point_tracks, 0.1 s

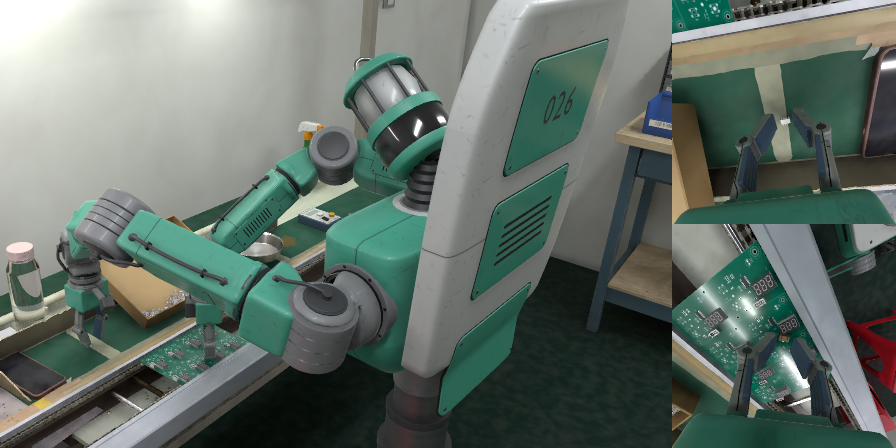R -269 266 1516, -5 91 42, 19 42 -89, 21. L -518 238 1514, -5 91 42, -52 34 -79, 22. Base. Camera 908, 6 -91 -42
0: (207.3, 299.5, 1.466)
1: (208.1, 342.7, 1.534)
2: (208.8, 353.7, 1.498)
10: (85.6, 286.2, 1.463)
11: (83.0, 339.8, 1.497)
12: (98.7, 330.7, 1.530)
base: (0.000, 0.000, 0.000)

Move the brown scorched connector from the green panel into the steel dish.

0: (207.7, 303.7, 1.470)
1: (208.5, 346.6, 1.538)
2: (209.2, 357.7, 1.502)
